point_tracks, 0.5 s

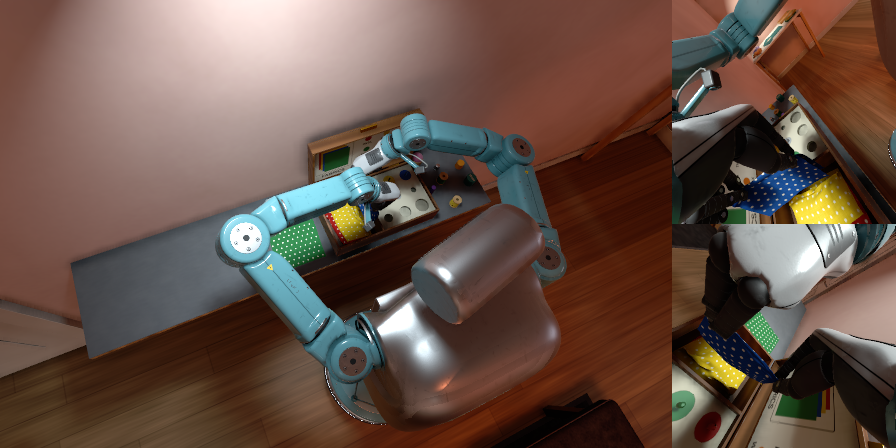R 67 -138 1096, -18 18 97, -91 34 -23, 0, tips 11 37 125, 18 47 124, 6 45 63. L 121 -46 1062, -11 35 93, -87 41 -25, 0, tips 13 -36 125, 17 -50 125, 7 -45 65. Base. Camera 1136, 9 -38 -92
0: (370.1, 160.4, 0.980)
1: (361.8, 173.4, 1.098)
2: (355.5, 175.5, 1.094)
3: (0.011, 0.037, 0.125)
4: (0.018, 0.047, 0.124)
5: (0.006, 0.045, 0.063)
10: (389.0, 187.4, 0.950)
11: (375.6, 207.7, 1.059)
12: (381.7, 204.8, 1.064)
13: (0.013, -0.036, 0.125)
14: (0.017, -0.050, 0.125)
15: (0.007, -0.045, 0.065)
base: (0.000, 0.000, 0.000)

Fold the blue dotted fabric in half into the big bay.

0: (369.9, 160.4, 0.980)
1: (361.6, 173.4, 1.099)
2: (355.3, 175.5, 1.094)
3: (0.017, 0.056, 0.118)
4: (0.020, 0.035, 0.119)
5: (0.006, 0.044, 0.063)
10: (388.8, 187.5, 0.950)
11: (375.5, 207.8, 1.059)
12: (381.6, 204.9, 1.064)
13: (0.015, -0.047, 0.123)
14: (0.018, -0.041, 0.122)
15: (0.007, -0.045, 0.064)
base: (0.000, 0.001, 0.000)
